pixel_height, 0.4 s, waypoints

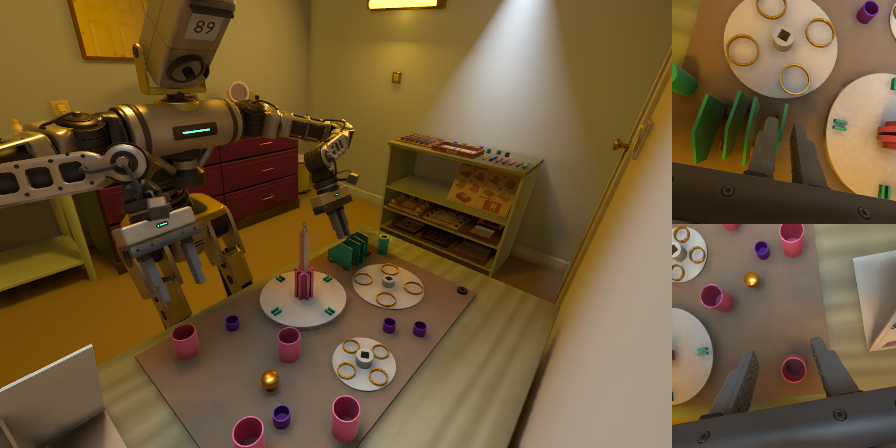R -239 355 439, 34 91 -25, -59 0 -81, 53. L 44 430 785, 38 87 -32, -66 1 -76, 14. Base. Camera 547, 3 46 89, 100 -6 0

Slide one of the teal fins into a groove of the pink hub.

R181284192 L341246073500501500500 B500500500
